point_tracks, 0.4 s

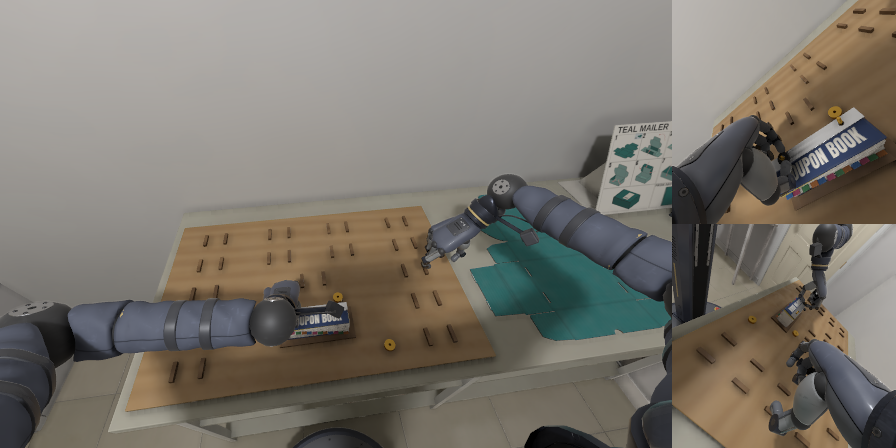R 260 99 678, 0 68 73, -95 22 -21, 37, tips 15 11 113, 15 83 114, 6 43 74, -10 40 66, -21 39 59. L -98 209 648, 0 68 73, 13 73 -67, 6, tips 18 -31 107, 18 -60 108, 6 -44 66, -10 -42 59, -21 -41 53. Base. Camera 1550, 0 -68 -73
0: (455.2, 230.9, 0.590)
1: (449.4, 259.8, 0.684)
2: (429.3, 265.5, 0.672)
3: (0.015, 0.011, 0.113)
4: (0.015, 0.083, 0.114)
5: (0.006, 0.043, 0.074)
6: (-0.010, 0.040, 0.066)
7: (-0.021, 0.039, 0.059)
10: (287.1, 285.0, 0.560)
11: (293.8, 316.1, 0.639)
12: (293.5, 305.8, 0.656)
13: (0.018, -0.031, 0.107)
14: (0.018, -0.060, 0.108)
15: (0.006, -0.044, 0.066)
16: (-0.010, -0.042, 0.059)
17: (-0.021, -0.041, 0.053)
base: (0.000, 0.000, 0.000)

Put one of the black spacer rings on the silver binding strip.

0: (455.2, 231.0, 0.590)
1: (449.4, 259.8, 0.684)
2: (429.3, 265.5, 0.672)
3: (0.015, 0.012, 0.112)
6: (-0.010, 0.040, 0.065)
7: (-0.022, 0.039, 0.059)
10: (287.1, 285.0, 0.560)
11: (293.8, 317.2, 0.637)
12: (293.4, 304.7, 0.658)
13: (0.018, -0.027, 0.107)
14: (0.018, -0.065, 0.107)
15: (0.006, -0.044, 0.067)
16: (-0.010, -0.041, 0.060)
